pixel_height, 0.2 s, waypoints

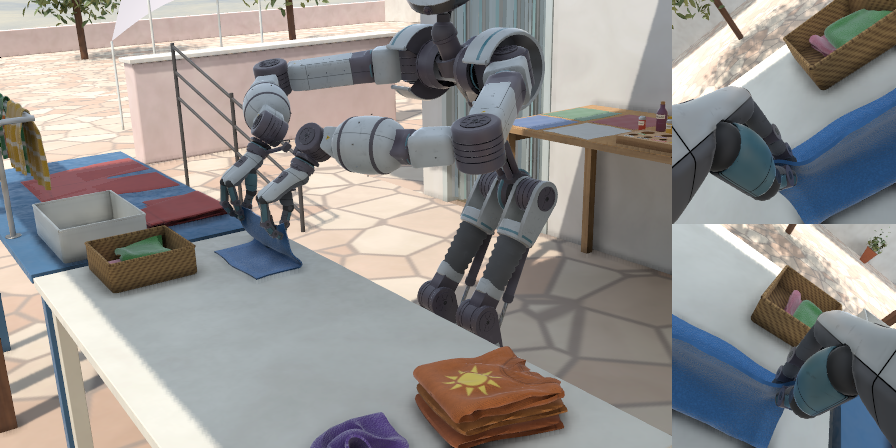R -298 638 2176, -1 100 -1, -85 -1 -52, 0, tips 18 51 153, 30 64 155, 5 65 154. L -186 639 1994, -1 100 0, 86 1 52, 0, tips 22 -44 154, 30 -63 155, 5 -61 153. Base. Camera 747, -2 30 95, 100 5 0

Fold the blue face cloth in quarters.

R235217098508500487500t507537482i498474487m502487494 L270236097508500487500t504462483i498527487m502509495 B500500500
